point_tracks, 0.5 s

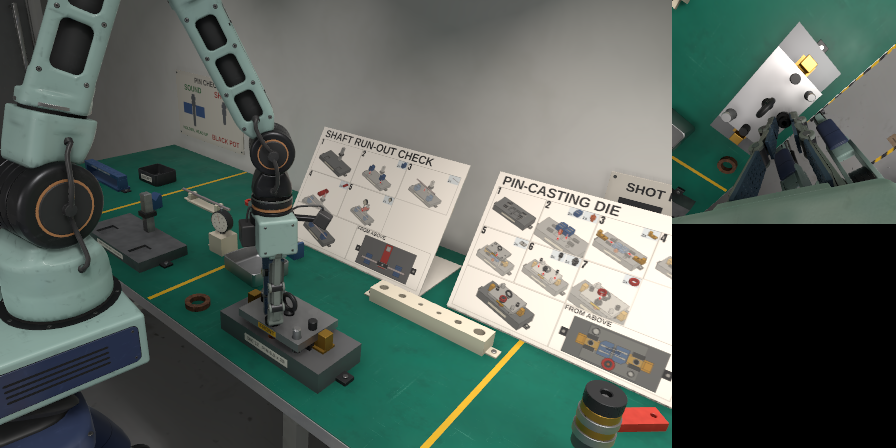R -107 143 885, -4 91 41, 32 40 -86, 23. Base. Camera 601, 5 -91 -42
0: (271.5, 243.7, 0.835)
1: (269.3, 299.9, 0.903)
2: (274.9, 313.6, 0.866)
base: (0.000, 0.000, 0.000)

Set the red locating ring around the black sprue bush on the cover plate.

0: (271.5, 224.1, 0.821)
1: (269.3, 282.7, 0.889)
2: (275.0, 295.9, 0.852)
